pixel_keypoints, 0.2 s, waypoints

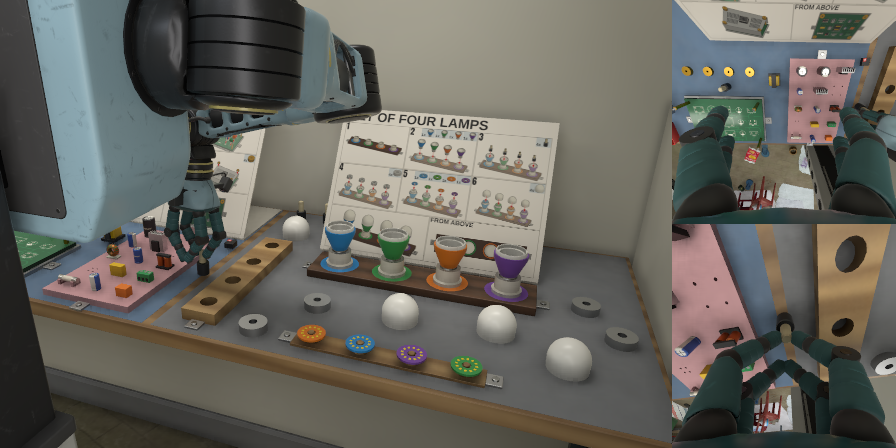R -251 50 962, -8 96 25, 87 19 -46, 6, tips 19 -9 130, 19 14 130, -19 6 130, -19 -5 130. L -443 -184 1031, -1 93 38, 94 13 -30, 112, tips 19 66 131, 19 -66 131, -19 -66 131, -19 66 131. Base. Camera 469, 1 -93 -38

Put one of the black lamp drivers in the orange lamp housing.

R369409483363510482372513485t500510496i500484493m500485492r500516491 L255255500294358500238349500 B500500500
